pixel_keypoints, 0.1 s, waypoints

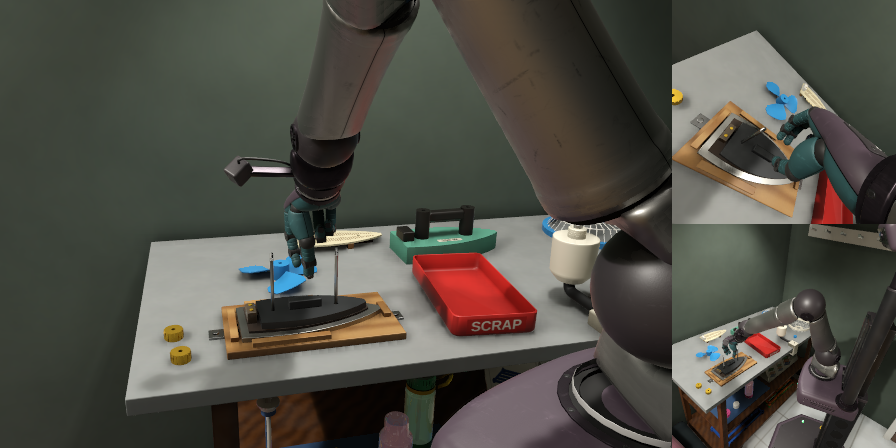R -45 57 836, 6 94 34, -26 -32 91, 26, tips 15 27 124, 24 68 125, 7 67 125, -10 40 66, -22 39 60. Base. Camera 426, 1 -95 -32

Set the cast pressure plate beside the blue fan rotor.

R463470512473596509465575513t500500500i500500500m500500500r500500499l500500500 B500500500
